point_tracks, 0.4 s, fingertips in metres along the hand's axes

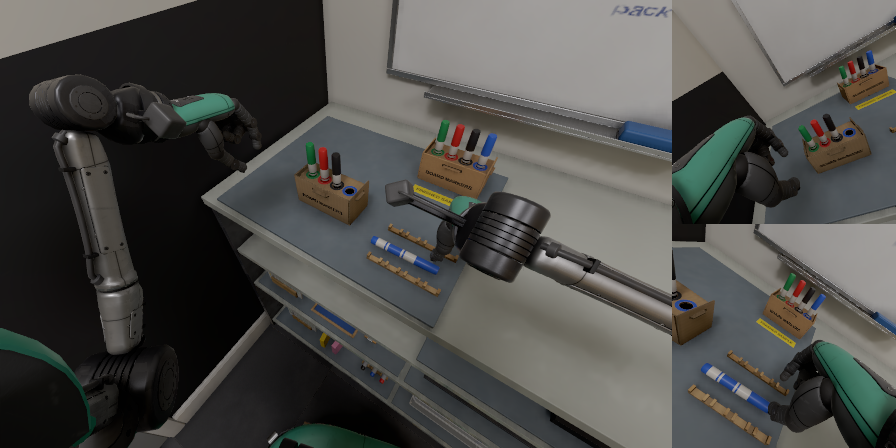R 172 32 481, -7 53 85, 48 -72 49, 19, tips 15 23 124, 15 70 126, 6 44 74, -10 40 66, -22 39 59. L -145 -116 481, 31 45 84, -43 85 -30, 18, tips 15 -24 125, 15 -70 126, 6 -43 74, -10 -40 66, -21 -39 60. Base. Head 16 42. Camera 482, -4 -65 -76
0: (474.1, 198.8, 0.379)
1: (435.8, 251.7, 0.471)
2: (443.0, 233.9, 0.490)
3 thumb: (0.015, 0.023, 0.124)
4 index: (0.015, 0.070, 0.126)
5 middle: (0.006, 0.044, 0.074)
6 ring: (-0.010, 0.040, 0.066)
7 little: (-0.022, 0.039, 0.059)
10: (195.0, 92.1, 0.381)
11: (240.5, 161.6, 0.475)
12: (252.6, 143.6, 0.487)
13 thumb: (0.015, -0.024, 0.125)
14 index: (0.015, -0.070, 0.126)
15 middle: (0.006, -0.043, 0.074)
16 ring: (-0.010, -0.040, 0.066)
17 little: (-0.021, -0.039, 0.060)
base: (0.000, 0.000, 0.000)
head: (0.271, 0.732)

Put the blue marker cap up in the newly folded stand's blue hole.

0: (477.2, 213.8, 0.401)
1: (435.5, 262.8, 0.489)
2: (443.8, 247.1, 0.509)
5 middle: (0.006, 0.043, 0.074)
7 little: (-0.021, 0.039, 0.059)
10: (195.1, 92.0, 0.381)
11: (240.5, 161.5, 0.475)
12: (252.5, 143.6, 0.487)
13 thumb: (0.015, -0.023, 0.125)
16 ring: (-0.010, -0.040, 0.065)
